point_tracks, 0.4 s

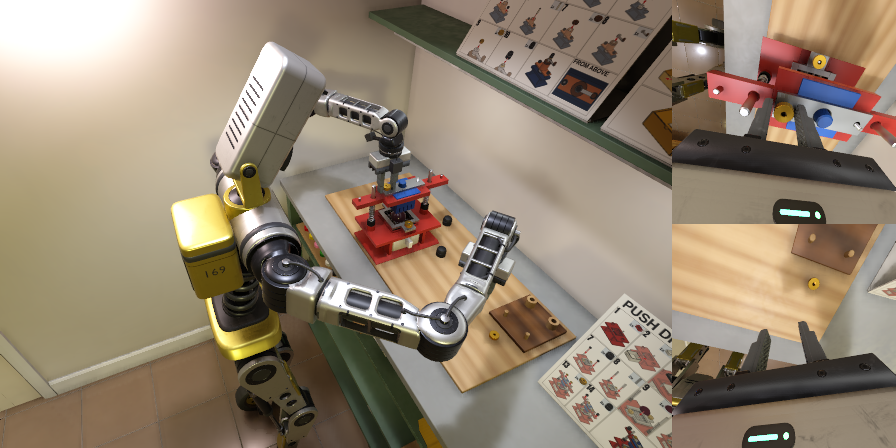R 349 163 1027, 0 75 67, 81 39 -44, 40. L 152 -111 1243, -1 75 66, 90 -28 33, 32. Base. Camera 987, 0 -75 -66
0: (487.7, 255.2, 0.947)
1: (464.4, 283.4, 1.040)
2: (487.8, 294.5, 1.014)
10: (389.4, 151.3, 1.164)
11: (393.0, 183.6, 1.252)
12: (378.1, 188.0, 1.235)
base: (0.000, 0.000, 0.000)

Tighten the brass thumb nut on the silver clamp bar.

0: (487.8, 255.2, 0.947)
1: (464.5, 283.4, 1.040)
2: (487.8, 294.5, 1.014)
10: (389.4, 151.3, 1.163)
11: (389.0, 185.8, 1.244)
12: (382.3, 185.9, 1.243)
